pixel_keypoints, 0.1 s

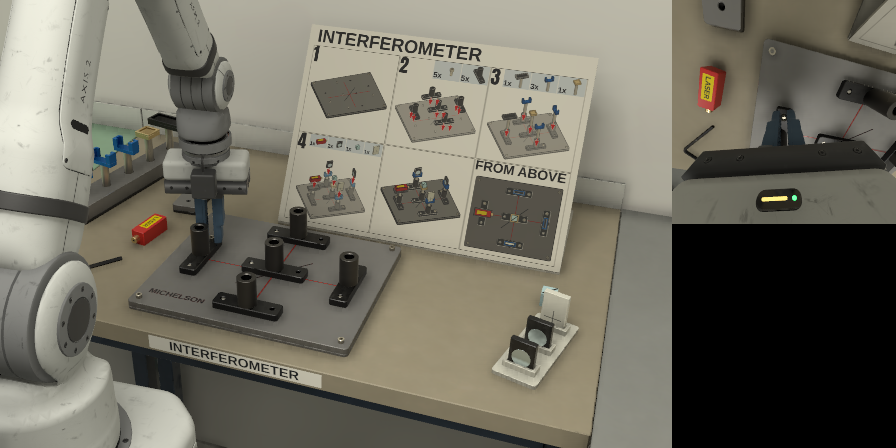R -176 12 1245, -1 87 50, 100 2 0, 9. Base. Camera 670, 1 -87 -50

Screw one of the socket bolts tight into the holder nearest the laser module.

R370398500368512501383513500
